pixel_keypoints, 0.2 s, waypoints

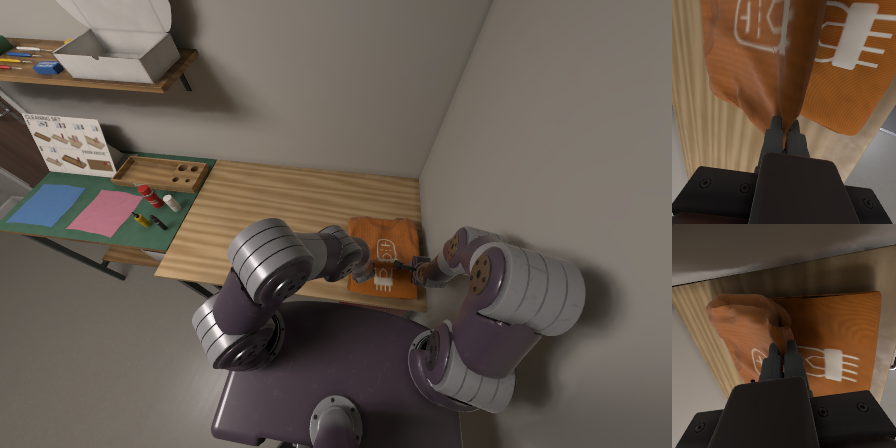R 294 164 941, 5 4 100, -9 100 -4, 7. L 90 151 952, 5 6 100, -10 99 -6, 8. Base. Camera 1821, 0 -53 -85

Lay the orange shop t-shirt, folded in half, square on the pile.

R584577506576567505575573505 L524571506522567505522561505 B500500500
